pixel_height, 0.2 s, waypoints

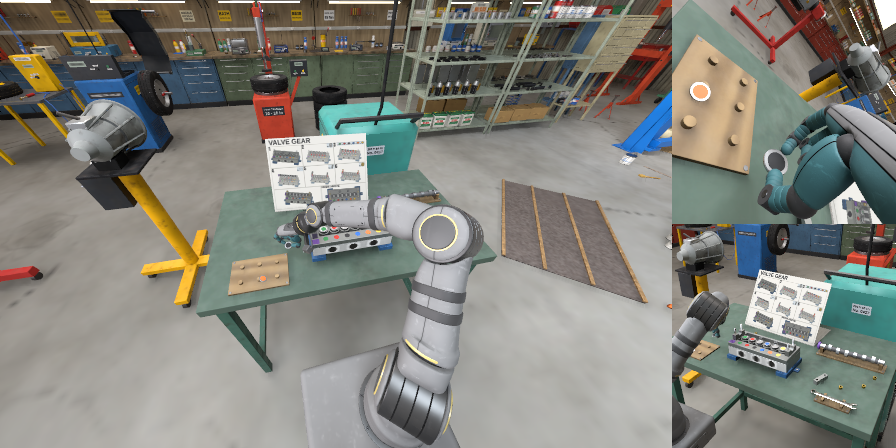R -156 562 481, -7 99 15, -95 -11 28, 10, tips 14 22 91, 15 54 92, 6 36 53. Base. Camera 652, 0 70 72, 100 0 0

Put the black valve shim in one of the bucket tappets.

R300227145495520498490t500504498i501493497m500501499 B500500500
